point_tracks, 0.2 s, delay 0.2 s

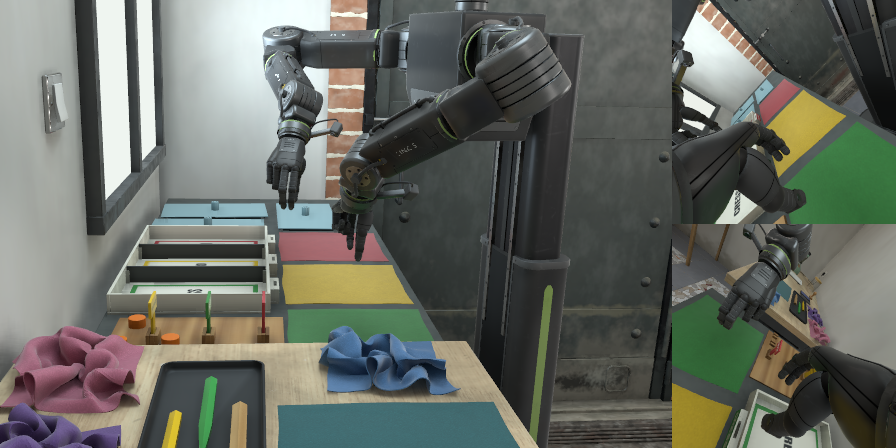R -85 -45 1376, -7 96 26, -16 24 -96, 45, tips 13 10 104, 20 68 105, 5 68 105, -8 34 55, -18 33 50. L 36 43 1273, -9 95 29, 10 29 -95, 45, tips 12 -11 105, 20 -68 105, 5 -68 105, -8 -34 55, -18 -32 50. Base. Camera 501, 3 -97 -25
0: (293.7, 136.1, 1.346)
1: (293.6, 195.5, 1.408)
2: (286.2, 202.8, 1.345)
3: (0.013, 0.010, 0.104)
4: (0.020, 0.068, 0.105)
5: (0.005, 0.068, 0.105)
6: (-0.008, 0.034, 0.055)
7: (-0.018, 0.033, 0.050)
10: (362.1, 181.4, 1.239)
11: (357.9, 253.9, 1.243)
12: (353.3, 241.9, 1.304)
13: (0.012, -0.011, 0.105)
14: (0.020, -0.068, 0.105)
15: (0.005, -0.068, 0.105)
16: (-0.008, -0.034, 0.055)
17: (-0.018, -0.032, 0.050)
base: (0.000, 0.000, 0.000)

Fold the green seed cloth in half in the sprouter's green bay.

0: (301.6, 171.7, 1.274)
1: (300.0, 233.4, 1.333)
2: (297.1, 242.5, 1.270)
10: (392.4, 203.0, 1.229)
11: (389.6, 276.2, 1.232)
12: (383.8, 263.4, 1.293)
17: (-0.017, -0.033, 0.050)
